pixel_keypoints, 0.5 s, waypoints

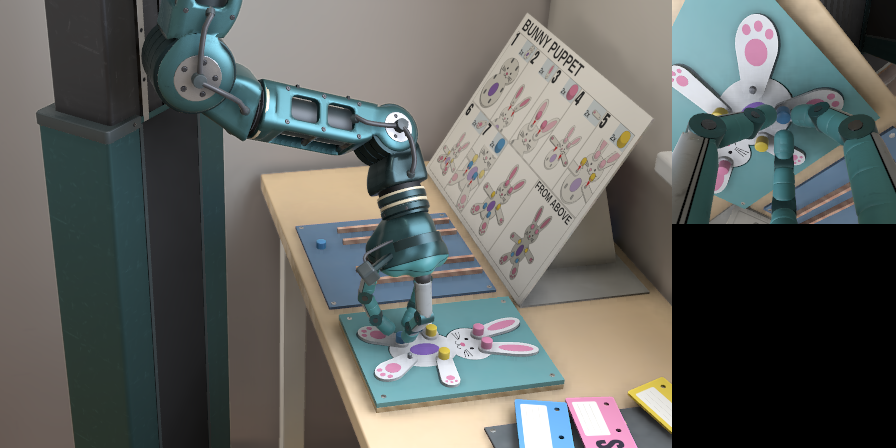R 83 127 1415, -3 88 48, -44 -44 78, 16, tips 0 -16 152, 14 8 152, -14 8 152. Base. Camera 831, 3 -87 -48

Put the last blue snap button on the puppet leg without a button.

R567505502569641501554617503t500500500i501501501m499500500 B500500500
